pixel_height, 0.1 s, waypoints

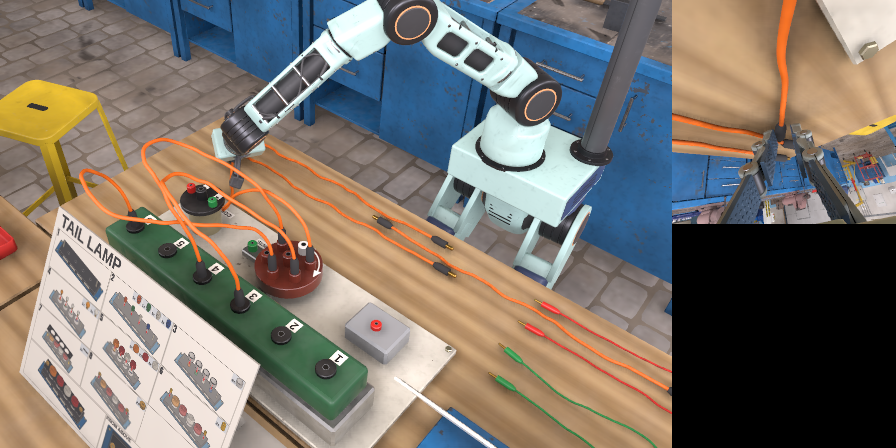R -213 876 1166, -23 71 67, -95 0 -32, 22. Base. Camera 905, 2 68 73, 100 -2 0

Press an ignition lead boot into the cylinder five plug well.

R231156022 B500500500
